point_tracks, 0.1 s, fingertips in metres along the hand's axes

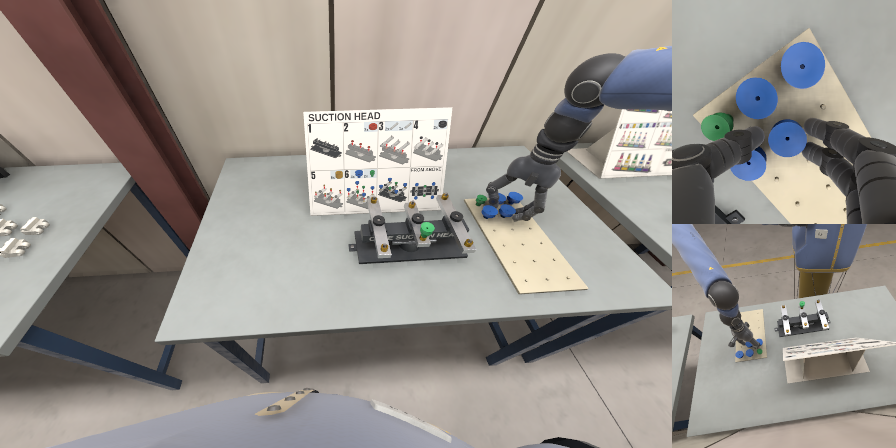R 518 -48 746, 2 66 75, 83 42 -38, 43, tips 0 -34 176, 15 32 178, -15 32 178. Base. Camera 577, -1 -66 -76
0: (528.9, 175.4, 0.656)
1: (494.9, 203.2, 0.758)
2: (517.7, 211.4, 0.734)
3 thumb: (0.000, -0.034, 0.176)
4 index: (0.015, 0.032, 0.178)
5 middle: (-0.015, 0.032, 0.178)
base: (0.000, 0.000, 0.000)

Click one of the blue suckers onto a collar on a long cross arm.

0: (529.2, 175.3, 0.656)
1: (495.2, 203.2, 0.758)
2: (517.9, 211.3, 0.734)
4 index: (0.015, 0.031, 0.178)
